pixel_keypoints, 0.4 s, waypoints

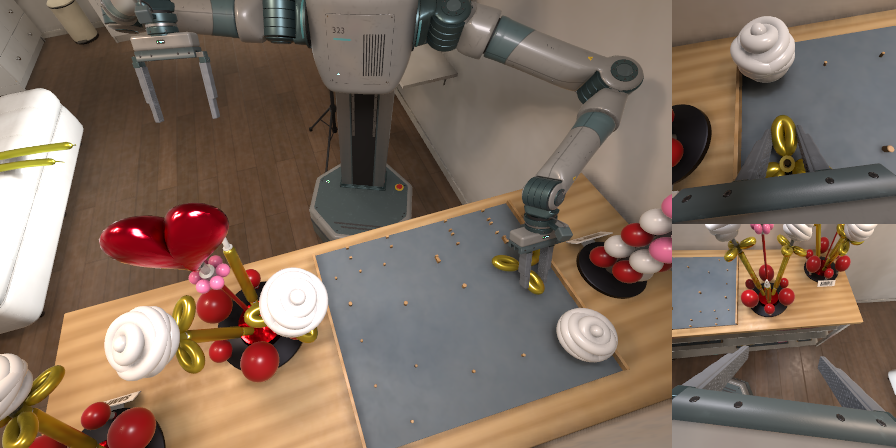R -359 -263 755, 7 87 48, -100 6 4, 128. L 539 153 859, 19 87 45, -96 26 -9, 42. Base. Camera 882, -6 -52 -85

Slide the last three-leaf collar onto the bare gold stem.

R335252500383333500320339500 L714495392694562399716557394 B500500500
